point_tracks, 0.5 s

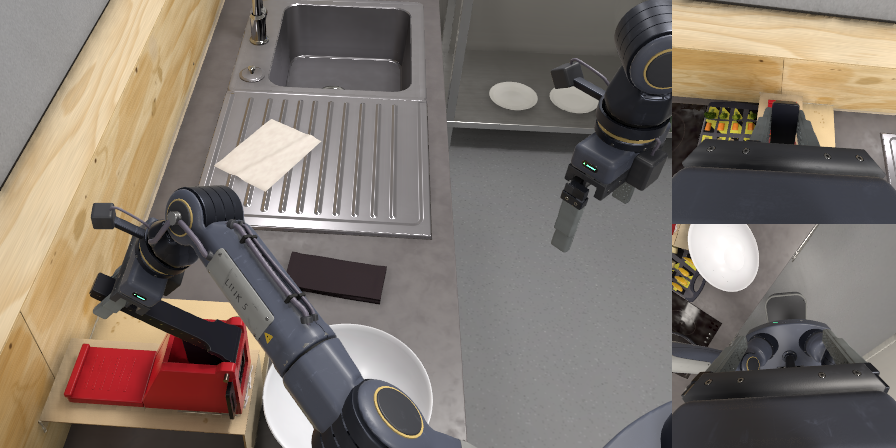R 299 -11 822, -1 69 72, 75 -47 46, 110. L -301 97 940, -67 48 56, 7 -72 69, 32. Camera 1970, 1 -69 -72
0: (624.2, 132.4, 0.736)
1: (558.9, 240.6, 0.792)
2: (624.7, 188.6, 0.852)
10: (156.1, 255.2, 0.873)
11: (113.5, 281.1, 0.958)
12: (102.2, 311.9, 0.922)

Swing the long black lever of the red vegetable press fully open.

0: (625.1, 132.2, 0.736)
1: (559.6, 240.4, 0.792)
2: (625.3, 188.5, 0.852)
10: (206.7, 221.8, 0.825)
11: (161.4, 256.4, 0.912)
12: (152.4, 284.0, 0.880)
